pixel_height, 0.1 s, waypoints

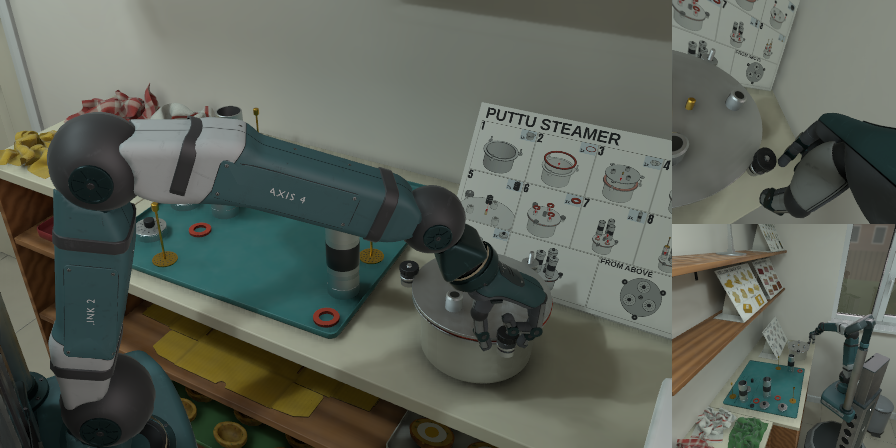R 209 642 684, 0 100 0, 100 0 9, 19, tips 15 22 125, 15 71 126, 7 43 74. Base. Camera 781, -1 56 83, 100 2 0

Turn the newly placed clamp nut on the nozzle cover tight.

R513339138500499500499t501501499i500499500m500500500 B501500500
